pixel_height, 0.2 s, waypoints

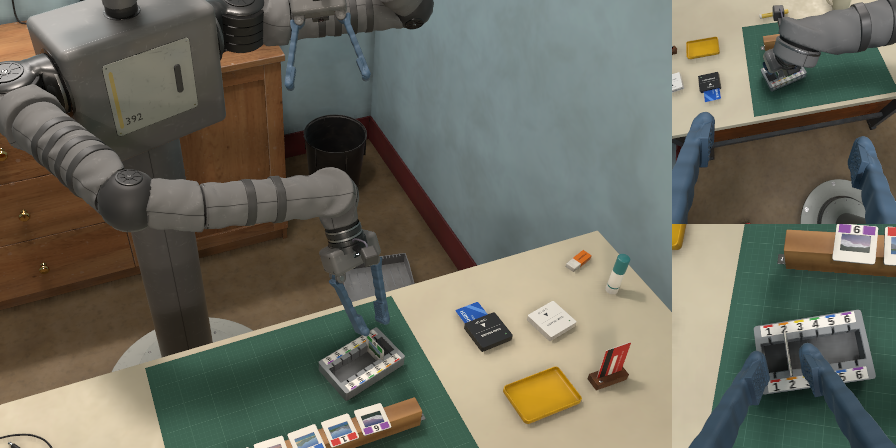R 76 1078 872, 29 87 -40, -80 -1 -60, 30. L -7 766 1181, 13 73 -67, -99 12 -6, 124. Camera 1170, 1 69 72, 100 -1 0

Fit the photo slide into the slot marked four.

R370321091500500499500
